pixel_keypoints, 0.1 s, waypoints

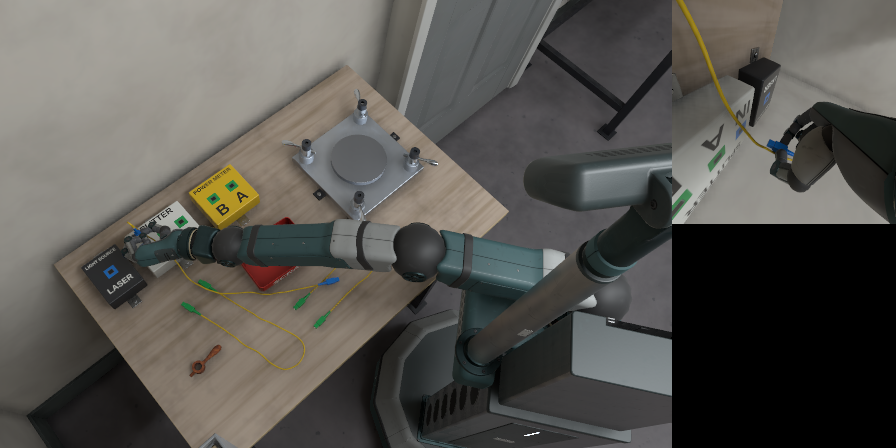R -416 16 1174, -65 -49 58, -74 56 -37, 2, tips 17 34 107, 19 56 109, 7 46 62. Base. Camera 1199, 6 -42 -91

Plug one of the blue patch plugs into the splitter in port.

R334567533309517525303523527t501509496i501491495m500499501 B501500500
